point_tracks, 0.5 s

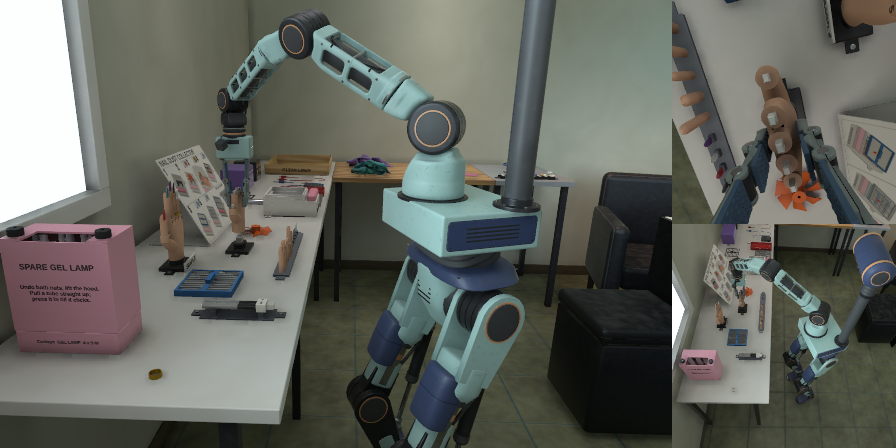R -288 -73 1402, -1 96 26, -100 -1 -1, 30. Base. Camera 1255, 1 -96 -27
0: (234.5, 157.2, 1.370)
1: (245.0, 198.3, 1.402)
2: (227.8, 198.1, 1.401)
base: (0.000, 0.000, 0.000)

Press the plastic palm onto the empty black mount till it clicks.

0: (234.9, 161.4, 1.386)
1: (240.2, 202.0, 1.417)
2: (233.4, 201.9, 1.418)
